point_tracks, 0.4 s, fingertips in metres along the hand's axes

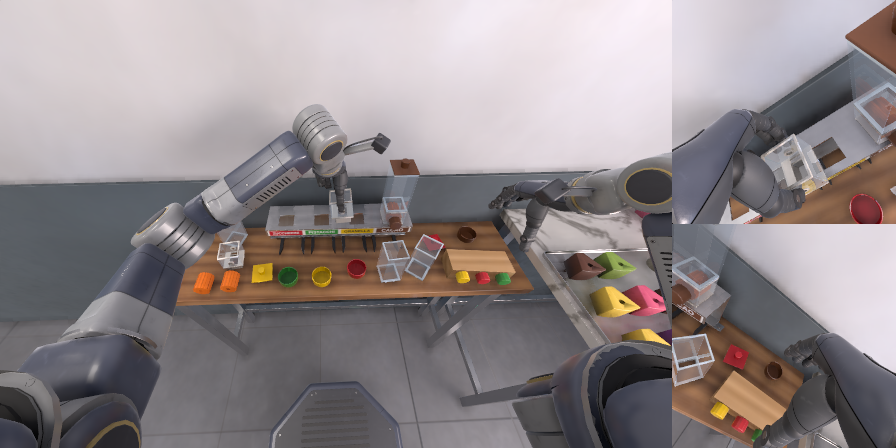R 370 -1 496, 0 66 76, -4 -75 65, 96, tips 15 -12 123, 21 106 124, 4 106 125, -13 107 122, -28 104 102. L 12 -65 587, 12 74 67, 2 67 -74, 51, tips 15 -13 124, 24 -78 125, 6 -79 125, -10 -42 56, -21 -41 51. Base. Camera 1420, 0 -65 -76
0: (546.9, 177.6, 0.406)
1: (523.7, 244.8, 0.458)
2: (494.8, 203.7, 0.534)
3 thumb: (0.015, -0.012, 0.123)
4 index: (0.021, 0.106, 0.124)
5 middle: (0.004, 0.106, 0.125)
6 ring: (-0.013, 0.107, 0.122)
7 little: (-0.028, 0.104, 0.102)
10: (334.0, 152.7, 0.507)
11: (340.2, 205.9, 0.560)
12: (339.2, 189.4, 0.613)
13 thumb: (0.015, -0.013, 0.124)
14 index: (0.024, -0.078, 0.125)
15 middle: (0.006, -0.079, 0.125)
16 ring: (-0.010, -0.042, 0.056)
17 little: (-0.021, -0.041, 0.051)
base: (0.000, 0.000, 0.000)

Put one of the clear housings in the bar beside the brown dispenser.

0: (546.8, 177.8, 0.406)
1: (523.6, 244.9, 0.458)
2: (494.7, 203.7, 0.534)
10: (351.1, 155.2, 0.533)
11: (356.3, 203.9, 0.592)
12: (354.5, 191.5, 0.633)
13 thumb: (0.016, -0.034, 0.120)
14 index: (0.023, -0.067, 0.124)
15 middle: (0.006, -0.068, 0.122)
16 ring: (-0.009, -0.041, 0.057)
